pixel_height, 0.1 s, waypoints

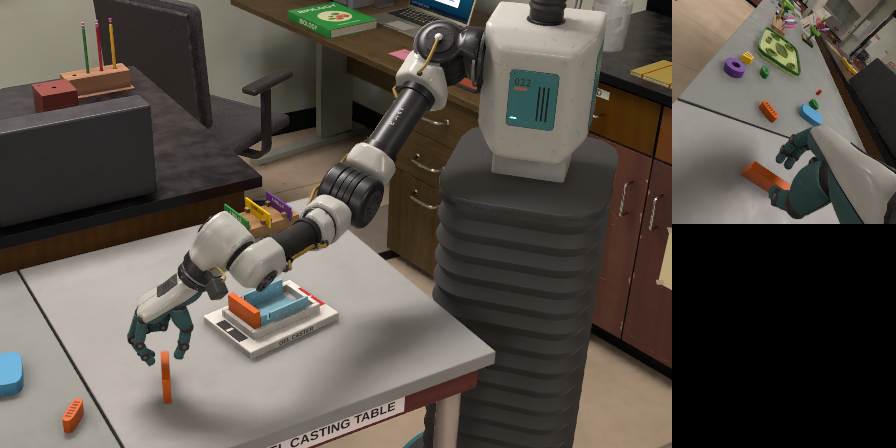R -265 985 1358, 0 100 0, -98 0 -17, 30, tips 15 25 124, 24 69 125, 7 69 125, -10 40 66, -21 39 60. Base. Camera 1058, 1 48 88, 100 -1 0

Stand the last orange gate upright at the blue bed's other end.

R164365048500500500501t500500500r500500500l500500500 B500500500
